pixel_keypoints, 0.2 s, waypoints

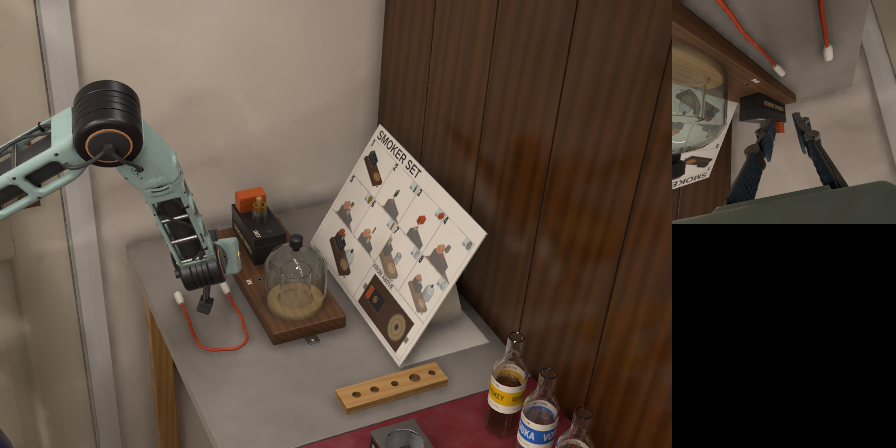R -219 49 1929, 0 -8 100, -99 14 1, 32. Base. Camera 1261, 3 -83 -56

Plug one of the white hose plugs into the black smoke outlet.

R377557505398543504371550504 B501500500
